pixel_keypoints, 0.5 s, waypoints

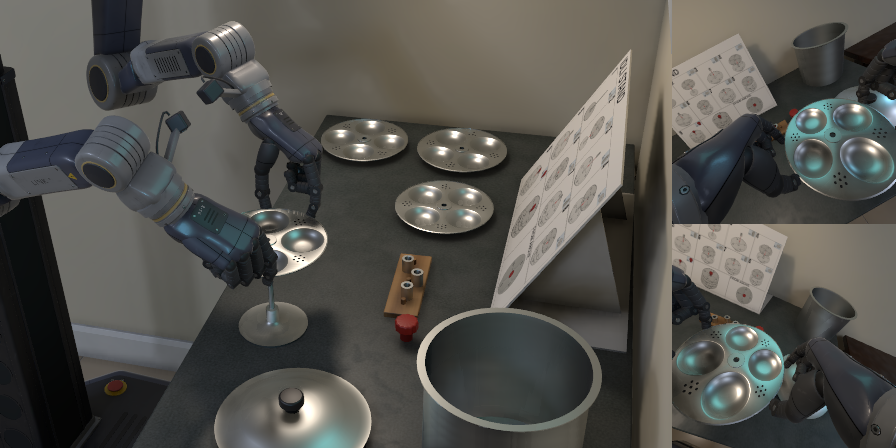R -120 62 1231, 12 66 75, 95 16 -29, 34, tips 13 14 124, 14 81 125, 6 43 73, -10 41 65, -21 39 59. L -67 -25 1360, -6 94 32, -95 -16 28, 33, tips 15 -14 125, 15 -81 126, 6 -43 74, -10 -40 66, -21 -39 60. Base. Camera 884, -3 -83 -55

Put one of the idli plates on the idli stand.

R387483507389569506423579507t502501500i501499500m500500500r500500499l500500500 L455356503436475502466482503t503499499i501502499m500500500l500500500 B500500500
